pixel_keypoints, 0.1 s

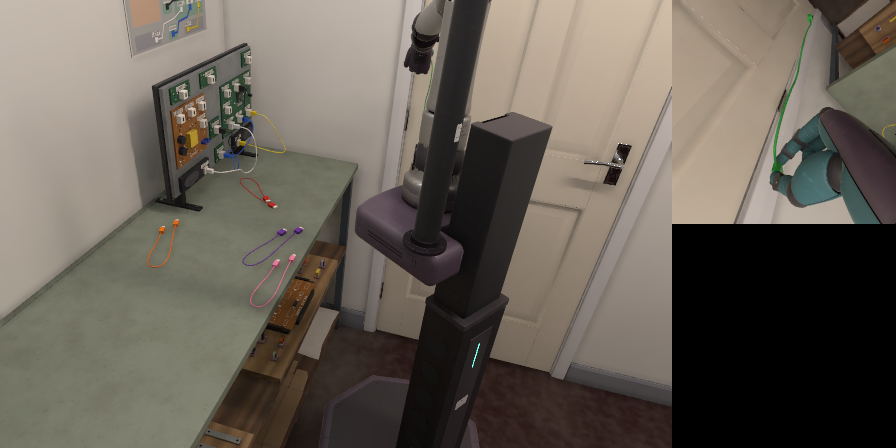R 272 -518 1538, 16 -48 86, -13 86 50, 1, tips 14 36 124, 16 58 126, 7 45 62, -10 43 55, -22 42 51. Base. Camera 1667, 7 -84 -53

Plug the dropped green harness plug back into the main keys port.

R587255495587241497587246494t502513495i502486495m500500501r500500501l500500500 B500500500
